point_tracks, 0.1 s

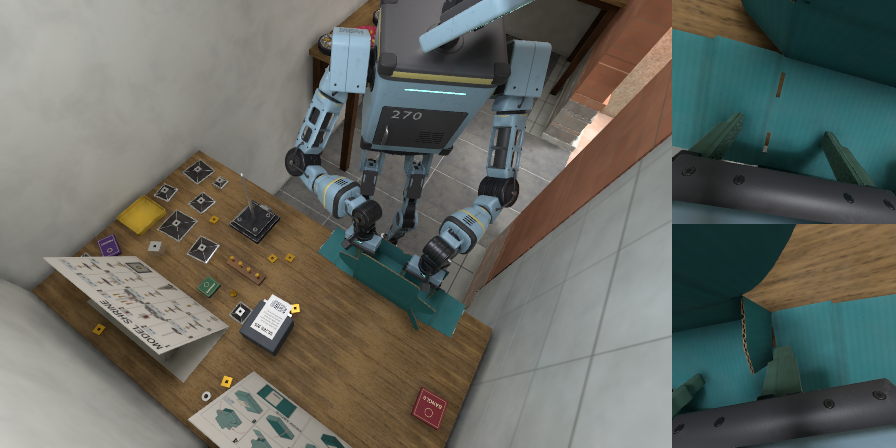R 81 122 1191, -7 73 68, -86 -39 34, 0. L 266 212 1168, -17 63 75, -84 -49 23, 98. Base. Camera 1116, 6 -50 -86
0: (362.6, 233.6, 1.109)
1: (360.9, 259.6, 1.187)
2: (355.9, 257.2, 1.194)
10: (426.6, 266.5, 1.077)
11: (398.2, 276.4, 1.181)
12: (429.3, 295.2, 1.154)
base: (0.000, 0.000, 0.000)

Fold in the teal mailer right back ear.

0: (356.5, 224.1, 1.121)
1: (356.8, 247.3, 1.209)
2: (351.8, 244.7, 1.216)
10: (425.8, 268.5, 1.091)
11: (397.5, 277.4, 1.196)
12: (428.1, 296.3, 1.170)
